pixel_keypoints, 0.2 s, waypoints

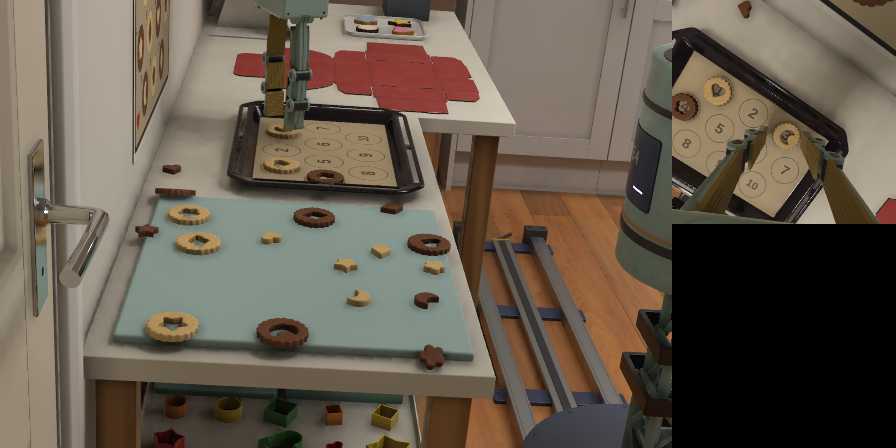R -86 -192 1860, -7 92 38, -46 -37 81, 67. Camera 1399, 7 -92 -39

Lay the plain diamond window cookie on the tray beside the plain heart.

R447214476452335474433310479
